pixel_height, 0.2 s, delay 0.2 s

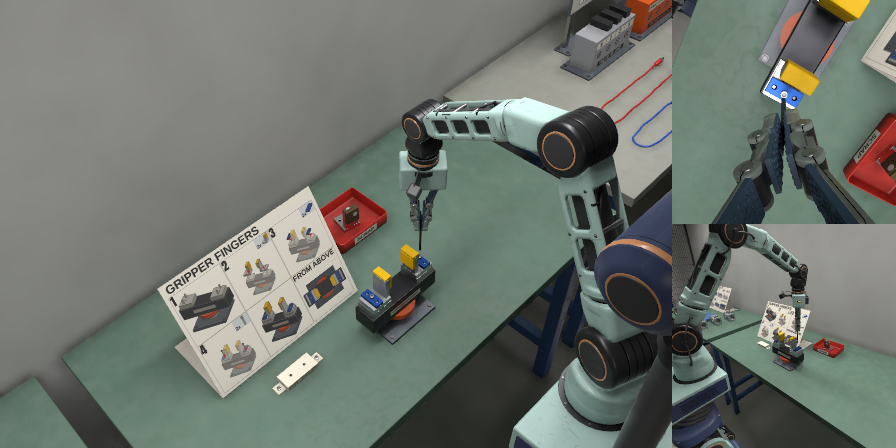R 116 1166 1082, 0 100 -1, -100 0 3, 4. Base. Camera 1426, -4 73 68, 100 6 0

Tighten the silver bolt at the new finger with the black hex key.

R420222257500496500496 B500500500
